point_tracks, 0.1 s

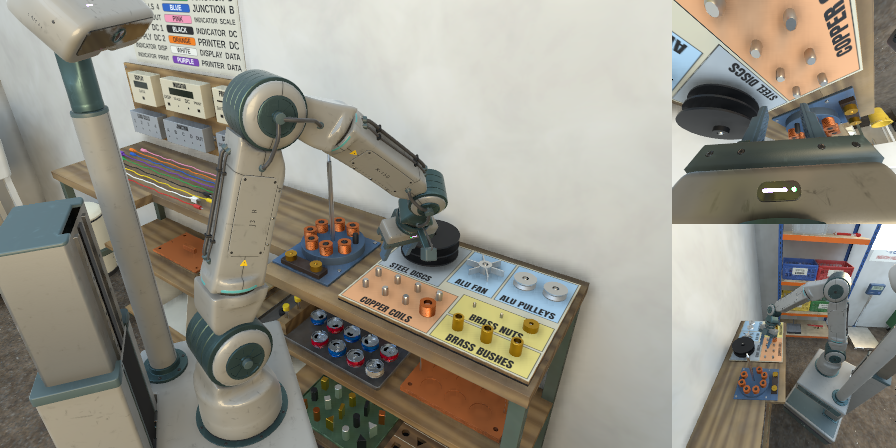R 132 62 1055, -15 53 83, -93 21 -30, 45. Base. Camera 668, -4 -87 -49
0: (409.6, 222.0, 0.955)
1: (407.7, 247.8, 1.065)
2: (381.5, 254.3, 1.046)
base: (0.000, 0.000, 0.000)

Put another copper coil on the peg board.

0: (398.9, 209.1, 0.996)
1: (394.8, 235.0, 1.106)
2: (370.8, 242.5, 1.082)
